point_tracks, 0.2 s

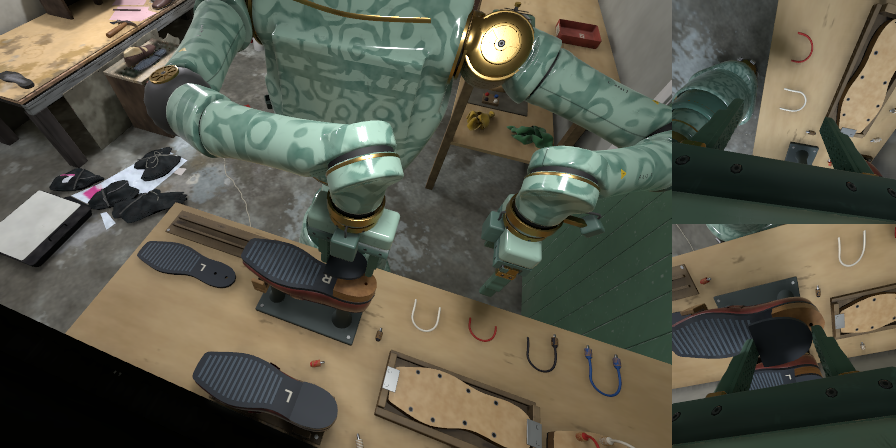R 19 57 513, -4 59 81, 94 29 -17, 61. L 264 70 567, -3 58 81, -34 76 -56, 88. Base. Camera 1498, 3 -58 -81
0: (353.3, 212.2, 0.416)
1: (322.6, 251.7, 0.520)
2: (372.2, 267.9, 0.507)
10: (524.2, 223.0, 0.470)
11: (486.8, 291.4, 0.537)
12: (491.7, 239.3, 0.597)
base: (0.000, 0.000, 0.000)

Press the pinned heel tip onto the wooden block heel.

0: (366.2, 224.9, 0.420)
1: (334.8, 262.7, 0.523)
2: (382.4, 278.1, 0.509)
10: (524.0, 222.9, 0.470)
11: (486.5, 291.3, 0.537)
12: (491.5, 239.2, 0.597)
